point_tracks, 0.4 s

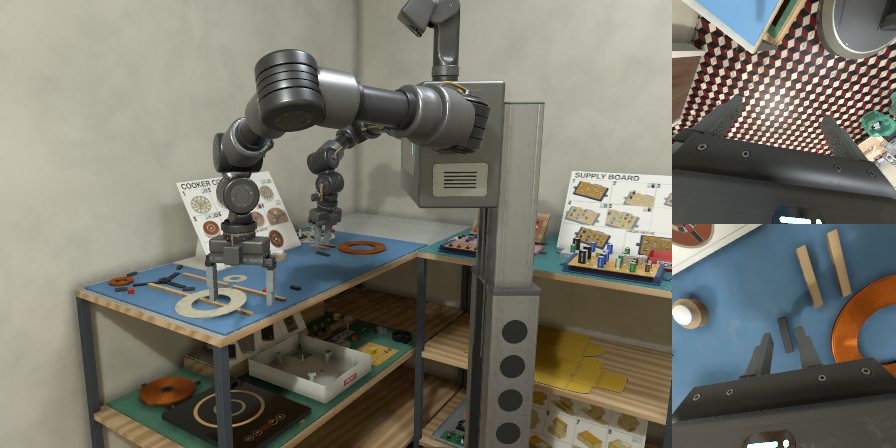R -49 61 1812, -14 93 34, 71 -15 69, 32. L -189 145 1066, 0 98 20, 98 4 -21, 110. Base. Camera 1312, -1 -98 -20
0: (325.3, 208.0, 1.771)
1: (314.9, 242.3, 1.795)
2: (326.1, 239.8, 1.830)
10: (238.5, 237.1, 1.042)
11: (271.9, 297.6, 1.053)
12: (210.8, 293.3, 1.080)
base: (0.000, 0.000, 0.000)

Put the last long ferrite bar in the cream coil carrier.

0: (323.8, 212.9, 1.779)
1: (313.5, 247.0, 1.802)
2: (324.5, 244.4, 1.838)
10: (238.6, 236.9, 1.043)
11: (271.9, 297.4, 1.053)
12: (210.9, 293.1, 1.080)
